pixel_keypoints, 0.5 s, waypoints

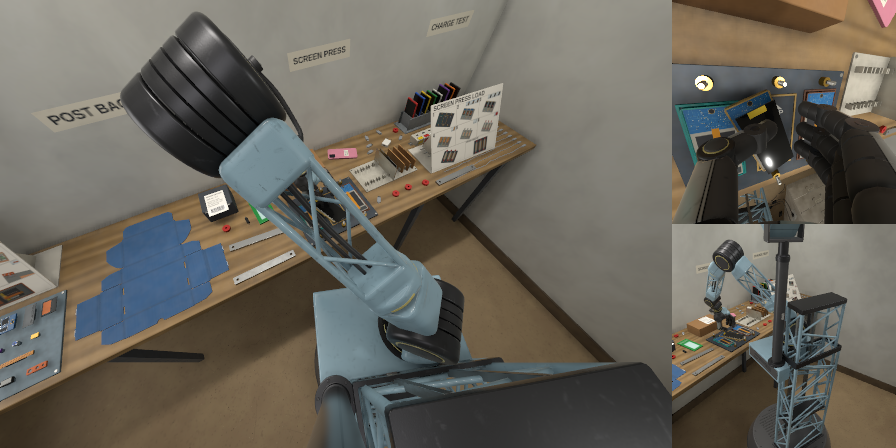R -55 -136 936, 36 30 88, 80 -59 -13, 25, tips 0 -21 174, 30 27 178, 0 27 178, -30 26 178. Base. Camera 805, 0 -53 -85

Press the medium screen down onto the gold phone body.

R475430494481458495492445499t500489501i500504500m500504500r500504500
